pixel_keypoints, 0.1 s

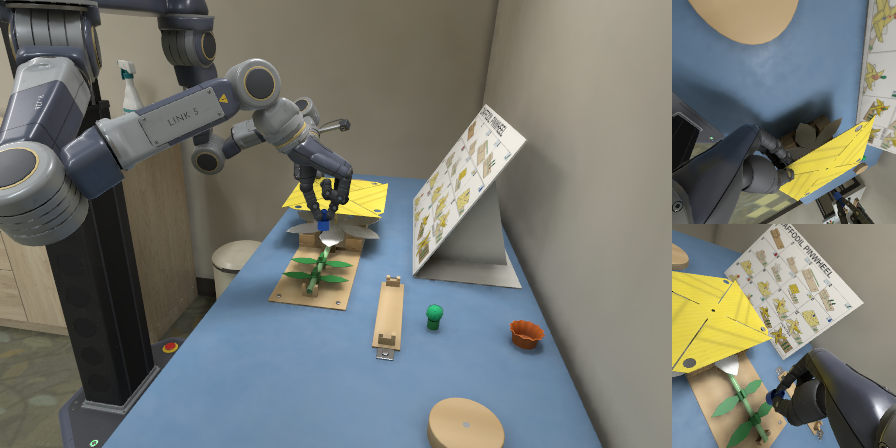R -18 -19 728, -2 92 39, 96 -9 26, 0, tips 15 35 124, 17 55 125, 6 44 67, -10 42 59, -21 40 54. L -43 -108 1016, 10 41 -91, -3 -91 -42, 0, tips 15 -41 125, 24 -53 126, 6 -52 126, -10 -43 56, -22 -42 51. Base. Camera 1182, 3 -92 -39

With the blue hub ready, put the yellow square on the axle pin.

R489376500t501505499i500495498m500500501r500500500l500500500 L477413488480429487480441487t501489497i499505498m499505498r500500500l500500500
